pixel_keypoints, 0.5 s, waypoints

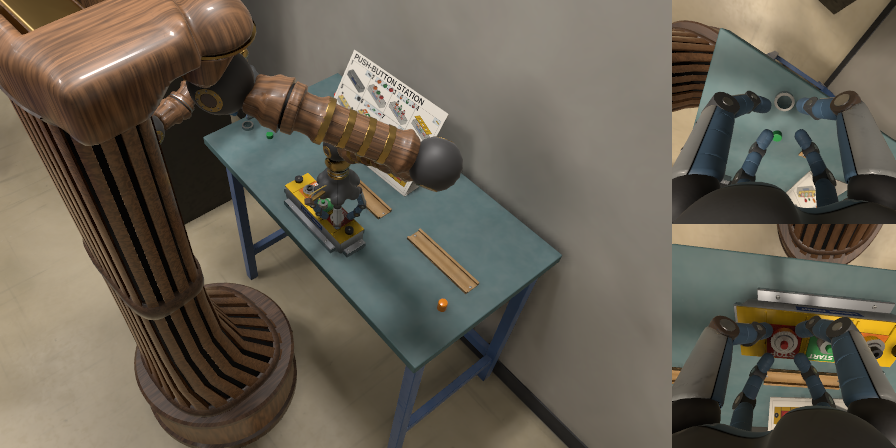R 5 -28 1780, -1 62 78, 3 -78 62, 53, tips 0 -36 179, 36 0 179, 0 36 179, -36 0 179. L -314 -399 2068, -1 62 78, -42 -72 56, 56, tips 0 38 178, 38 0 178, 0 -38 179, -38 0 179. Base. Camera 1458, 1 -62 -78

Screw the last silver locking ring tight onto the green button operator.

R501446503504502501497471503t500500500i499500499m500500500r500500500 L405284500404315501412337498i500500500m500500500r500500500 B500500500
